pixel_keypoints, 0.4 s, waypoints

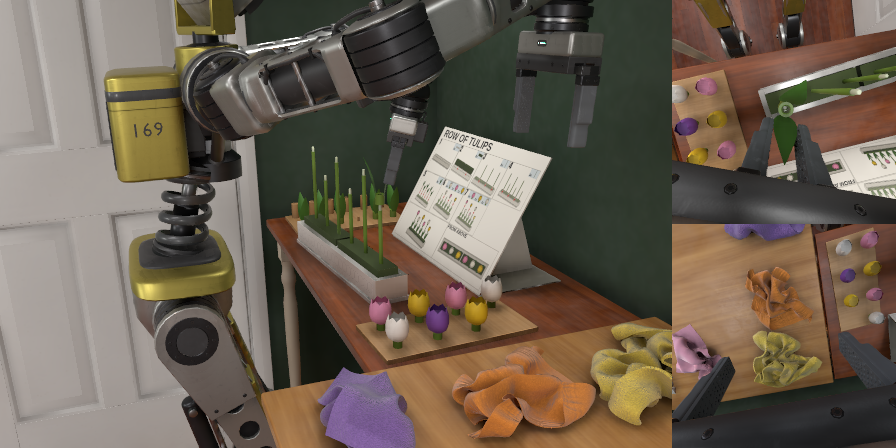R 271 -120 840, -4 96 28, -29 -28 91, 110. L 103 -91 1245, -21 92 32, 11 -30 95, 23. Base. Camera 546, -4 -95 -31

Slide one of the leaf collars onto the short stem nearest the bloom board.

R721213499741371500681348500 L568344502553433493554437511 B500500500
